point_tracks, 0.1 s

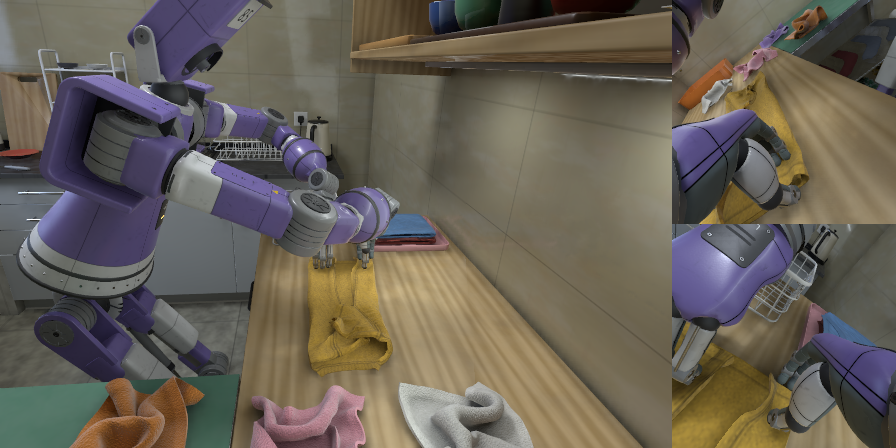R 77 100 1096, -4 93 37, -7 -37 93, 35, tips 15 22 125, 21 71 126, 4 72 125, -12 72 121. L -50 101 1083, -4 93 37, -7 -37 93, 34, tips 15 -22 124, 21 -71 125, 4 -71 125, -12 -72 121. Base. Camera 528, 4 -92 -38
0: (365.2, 218.8, 1.052)
1: (363.6, 263.1, 1.070)
2: (361.0, 254.3, 1.121)
3: (0.015, 0.022, 0.125)
4: (0.021, 0.071, 0.126)
5: (0.004, 0.072, 0.125)
6: (-0.012, 0.072, 0.121)
10: (317.9, 219.1, 1.038)
11: (316.8, 254.9, 1.108)
12: (317.3, 263.9, 1.057)
13: (0.015, -0.022, 0.124)
14: (0.021, -0.071, 0.125)
15: (0.004, -0.071, 0.125)
16: (-0.012, -0.072, 0.121)
base: (0.000, 0.000, 0.000)

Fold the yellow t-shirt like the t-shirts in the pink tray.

0: (365.0, 219.8, 1.053)
1: (363.6, 264.0, 1.071)
2: (361.0, 255.1, 1.122)
4: (0.021, 0.072, 0.126)
10: (317.9, 220.5, 1.040)
11: (316.8, 256.1, 1.110)
12: (317.3, 265.2, 1.059)
15: (0.004, -0.072, 0.125)
